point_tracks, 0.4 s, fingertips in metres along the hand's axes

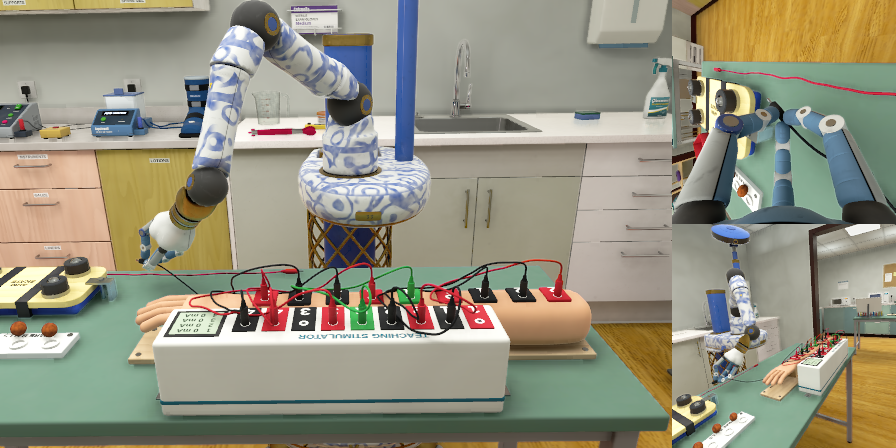R -388 75 1092, -61 57 55, 65 76 -8, 6, tips 0 -15 147, 8 3 144, -8 3 143. Base. Camera 1297, -2 -94 -34
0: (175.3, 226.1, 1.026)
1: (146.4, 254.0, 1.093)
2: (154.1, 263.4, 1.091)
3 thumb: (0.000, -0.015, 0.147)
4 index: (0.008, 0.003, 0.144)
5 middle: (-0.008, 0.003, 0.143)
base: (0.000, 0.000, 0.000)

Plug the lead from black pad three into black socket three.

0: (188.3, 193.8, 0.955)
1: (173.5, 233.5, 1.034)
2: (178.8, 240.6, 1.027)
4 index: (0.000, 0.002, 0.140)
5 middle: (-0.001, 0.001, 0.139)
